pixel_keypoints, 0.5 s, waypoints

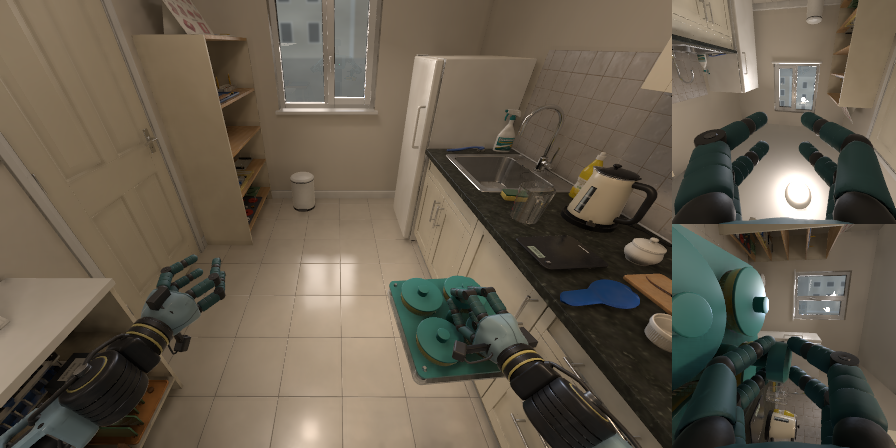R 258 148 525, -15 -44 88, -3 -89 -45, 11, tips 19 -16 131, 19 11 130, -19 11 129, -19 -18 131. L -259 90 516, 17 -56 81, -98 -10 14, 34, tips 19 25 131, 19 -25 131, -19 -25 131, -19 25 131. Base. Head 0 34. Camera 1111, 0 -82 -57

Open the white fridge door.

R670682494625612490627600499t499528485i500465475m500466475r500541473 L326644498357563498381568498t500500500i500499500m500499500r500499500 B502500500
